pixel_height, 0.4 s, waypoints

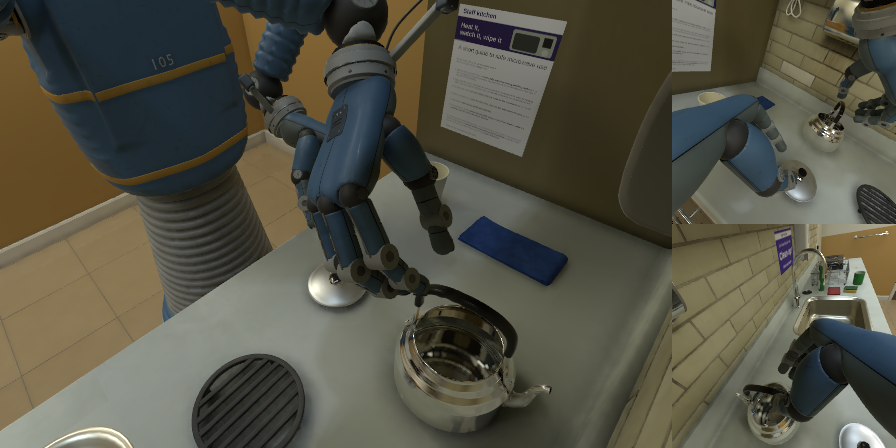R 86 339 321, 52 79 -33, -64 10 -76, 46, tips 27 39 197, 37 111 200, 7 111 200, -22 111 194. L -31 460 554, -1 62 -79, -100 0 1, 26, tips 26 -39 198, 27 -111 200, 11 -70 120, -18 -64 107. Camera 563, -4 66 75, 100 6 0

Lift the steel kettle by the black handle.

R444288187500500500501t500500500i500499500m500500500r500500500 L334241072500500500499t500499499i500500500m500500500r500500500
